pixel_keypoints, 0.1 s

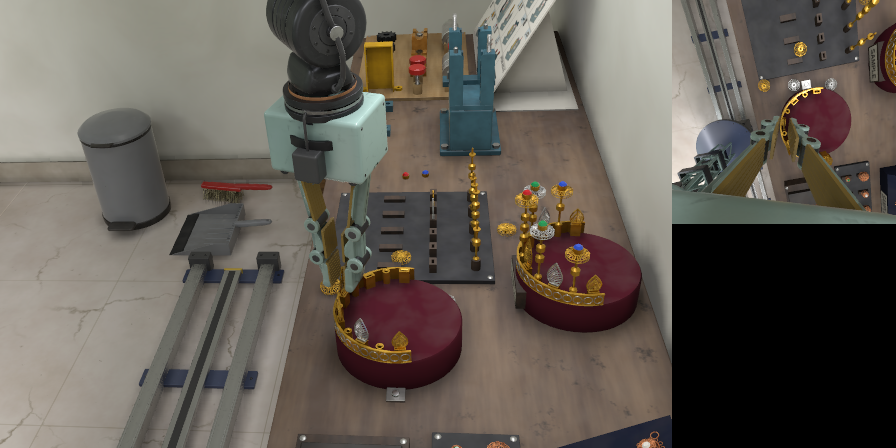R 8 58 1007, 9 82 57, 90 18 -39, 18. Camera 730, -8 -82 -57

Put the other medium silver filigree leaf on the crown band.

R497422488492537489518545489
